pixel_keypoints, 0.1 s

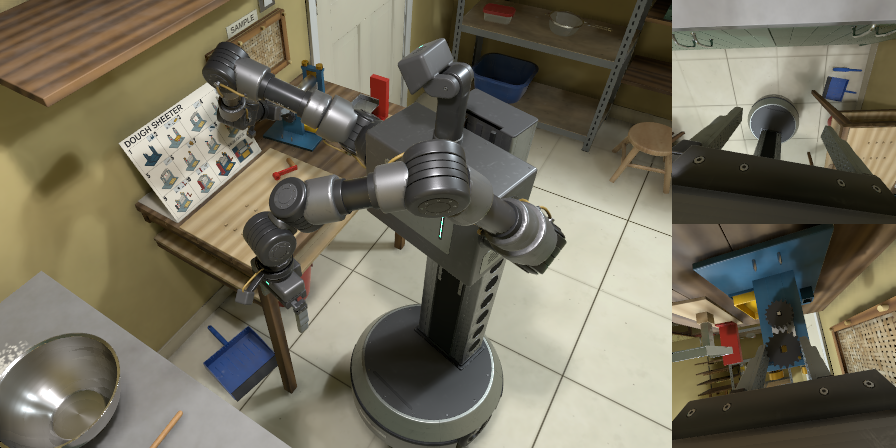R -193 -400 1824, 42 -24 87, -89 -31 34, 43. L -104 167 1062, 5 68 73, -65 -53 54, 110. Base. Camera 1213, -5 -68 -73

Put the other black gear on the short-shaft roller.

R427330507452331508439325506 L440567500 B500500500
